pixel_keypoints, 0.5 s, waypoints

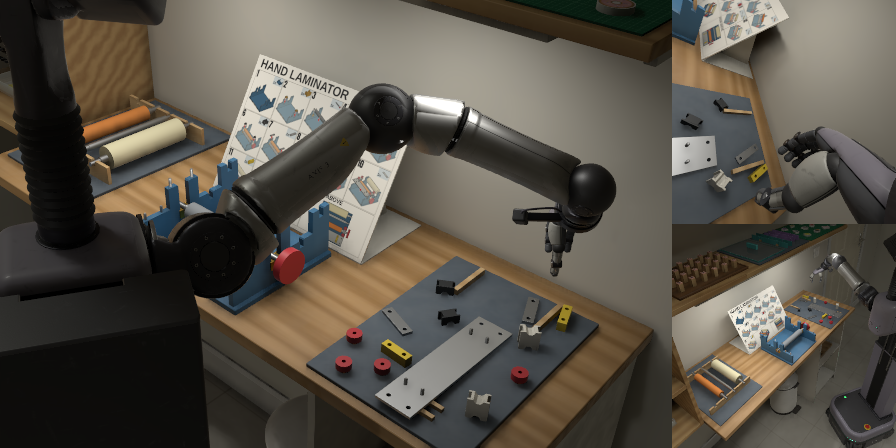R 336 51 1292, -2 85 53, 16 -52 84, 48, tips 12 9 105, 18 70 105, 3 70 105, -11 70 102. Base. Camera 1779, 2 -84 -54

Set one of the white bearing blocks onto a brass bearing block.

R716502528705614531704582523t500504500i500494500m500494500r500493500 B500500500
